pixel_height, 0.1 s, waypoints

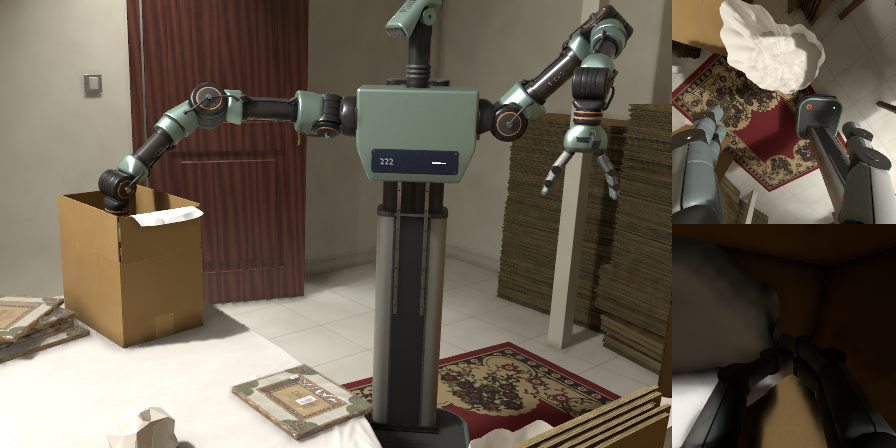R -551 573 1751, -9 99 12, -81 -14 57, 0, tips 0 -1 144, 12 2 147, -12 -1 145. L 550 292 1548, 1 100 -1, -99 1 12, 126, tips 0 75 145, 12 -74 147, -12 -74 147. Camera 679, 1 24 97, 100 -3 0

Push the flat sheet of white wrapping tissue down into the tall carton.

R115271103497501499500t500520487i500480489m500484490 L580190387500500500500
